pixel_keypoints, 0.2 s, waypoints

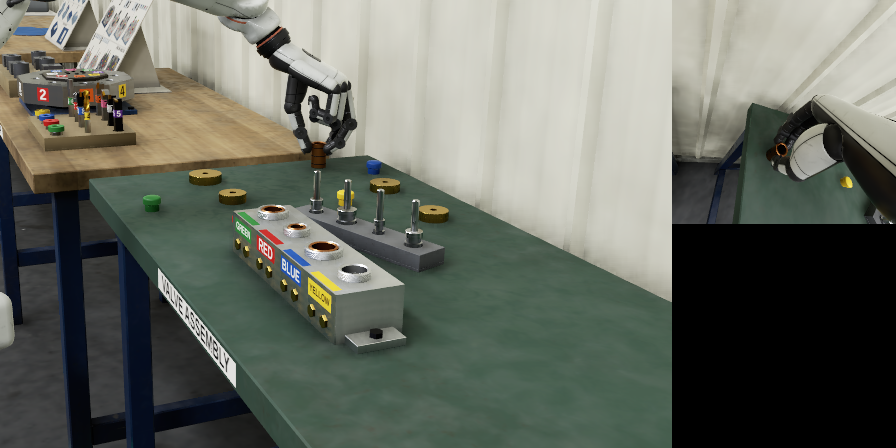R -31 -151 1689, 0 95 31, 100 -1 3, 19, tips 22 44 177, 34 85 178, 9 84 178, -14 57 87, -30 57 78. Base. Camera 1275, 3 -95 -31

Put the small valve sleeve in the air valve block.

R482282500476378500489378500t501510498i499495499m500495498r500501496l500500497
